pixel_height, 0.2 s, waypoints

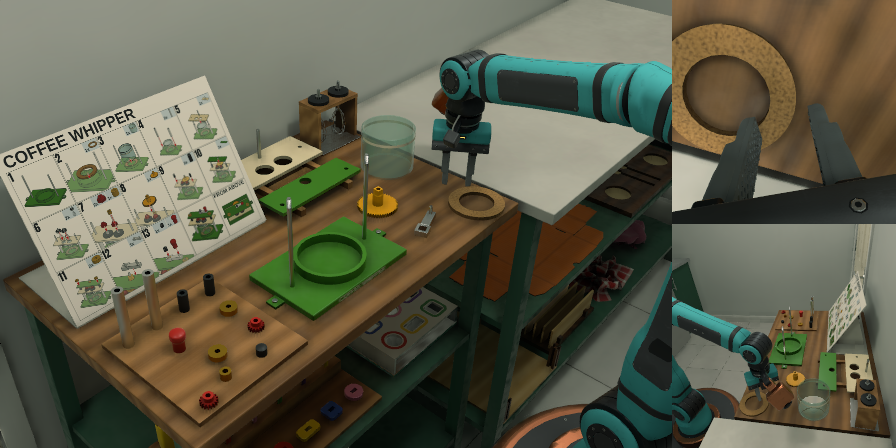R 247 799 1298, 0 100 0, -99 0 16, 36. Base. Camera 847, 0 58 82, 100 0 0

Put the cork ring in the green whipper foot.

R472183047500484500500
